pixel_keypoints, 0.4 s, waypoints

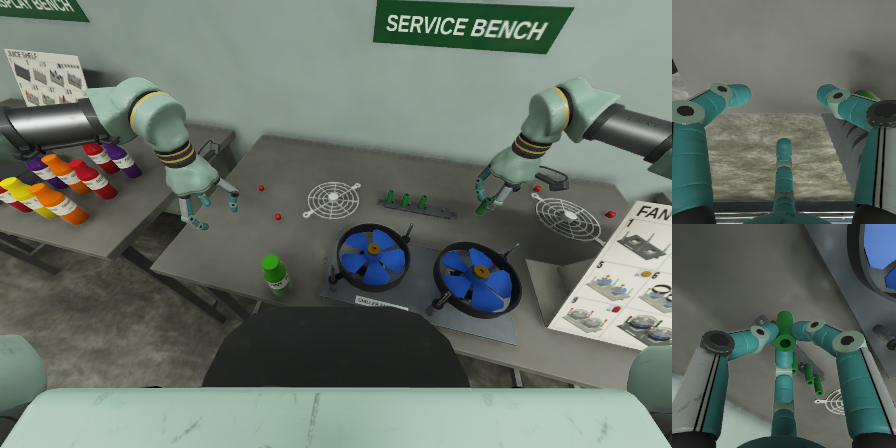R 401 -63 589, 0 61 79, -99 10 -7, 13, tips 0 -14 146, 14 8 146, -12 7 146. L -295 -32 544, 0 62 79, 97 -21 16, 70, tips 0 43 146, 37 -21 146, -38 -21 147. Base. Head 0 52. Camera 584, 0 -62 -79

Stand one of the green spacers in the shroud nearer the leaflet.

R751436245705498290697502287t500510495i485491491m514493493 L353420500t500500500i500500500m500500499 B500500500
